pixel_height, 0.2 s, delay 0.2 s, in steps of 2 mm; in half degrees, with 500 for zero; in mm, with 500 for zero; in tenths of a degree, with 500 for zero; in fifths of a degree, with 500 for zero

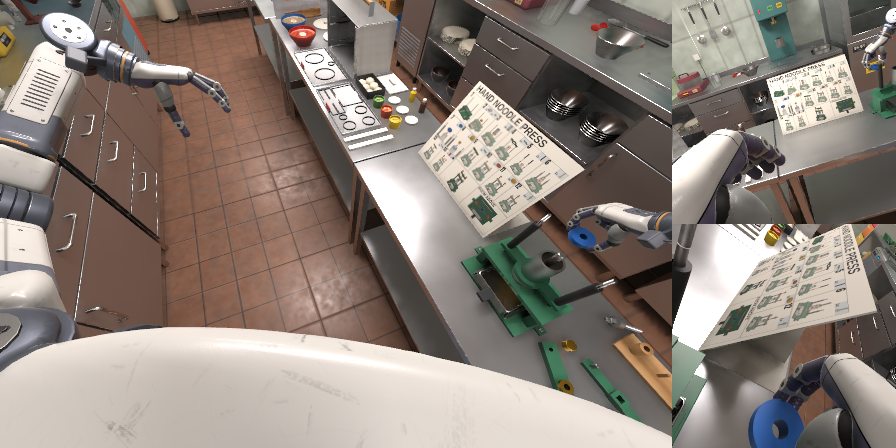R 619 561 314, 1 100 0, -20 0 98, 47, tips 15 15 124, 24 76 125, 7 78 125, -10 42 56, -22 42 51. L -290 359 500, 39 90 -21, -84 26 -47, 90, tips 15 6 124, 20 -99 125, 4 -99 125, -12 -99 121, -28 -99 105. Base. Head 9 58. Camera 1502, 0 85 53, 100 0 0

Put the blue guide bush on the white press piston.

R614218522500509500485t501515498i499492499m500492498r499501500l501500501 L204118572500500500501t500500500i500499500m500501500l500501500 B500500500 E500500
